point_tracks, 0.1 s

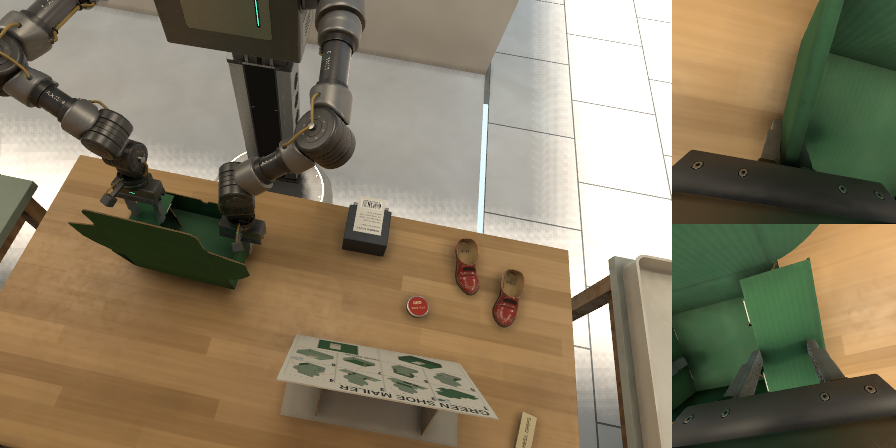R -493 -25 1161, -7 64 76, -97 -21 9, 62. L -249 70 1218, -9 61 79, -97 -22 6, 10. Base. Camera 1144, 5 -47 -88
0: (134.8, 180.9, 1.070)
1: (162.0, 216.8, 1.158)
2: (132.8, 210.3, 1.165)
10: (240.8, 221.9, 1.123)
11: (239.2, 247.4, 1.219)
12: (249.6, 249.8, 1.217)
base: (0.000, 0.000, 0.000)

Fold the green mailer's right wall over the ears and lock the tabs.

0: (132.1, 183.7, 1.071)
1: (161.6, 219.5, 1.157)
2: (131.1, 213.1, 1.167)
10: (240.2, 223.7, 1.124)
11: (239.0, 249.4, 1.219)
12: (249.1, 251.6, 1.217)
base: (0.000, 0.000, 0.002)
